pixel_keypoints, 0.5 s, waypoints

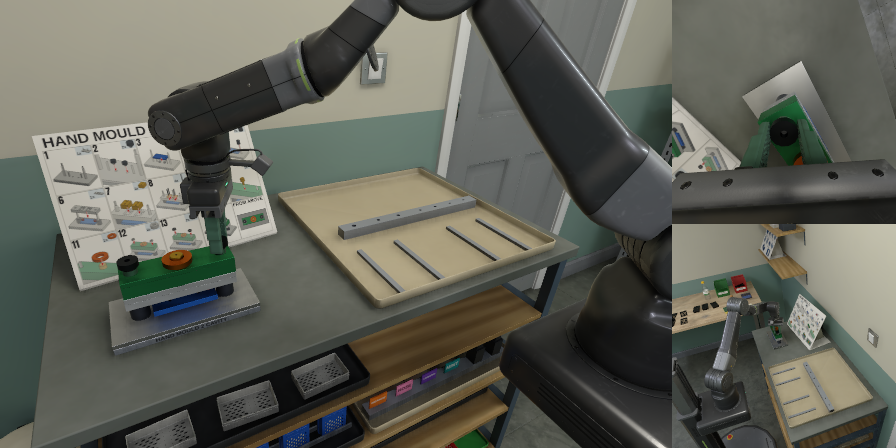R -204 29 705, -3 88 48, 5 48 -87, 30. Base. Camera 499, 3 -88 -48

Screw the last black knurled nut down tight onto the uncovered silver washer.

R374428500384508509381538492 B500500500
